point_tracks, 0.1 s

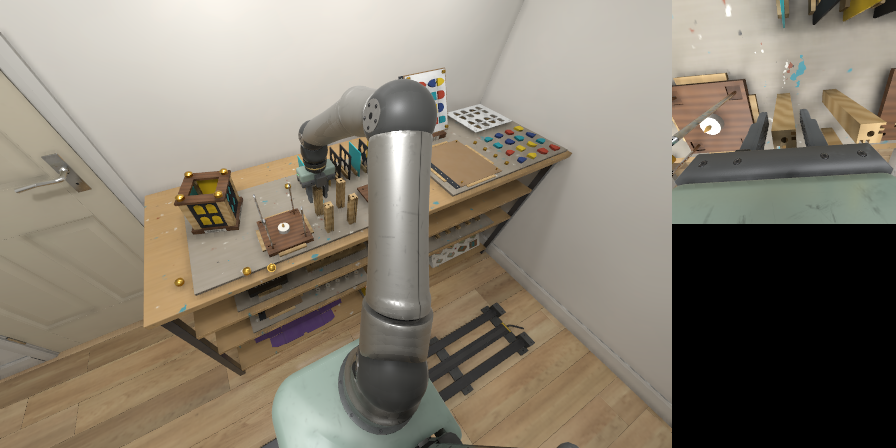R -61 -92 839, 0 65 76, 90 -34 28, 42. Base. Camera 674, 0 -65 -76
0: (314.6, 166.3, 0.748)
1: (308.3, 198.4, 0.830)
2: (325.3, 192.8, 0.848)
base: (0.000, 0.000, 0.000)

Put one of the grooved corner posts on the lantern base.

0: (314.6, 166.2, 0.748)
1: (313.8, 196.5, 0.836)
2: (319.9, 194.5, 0.842)
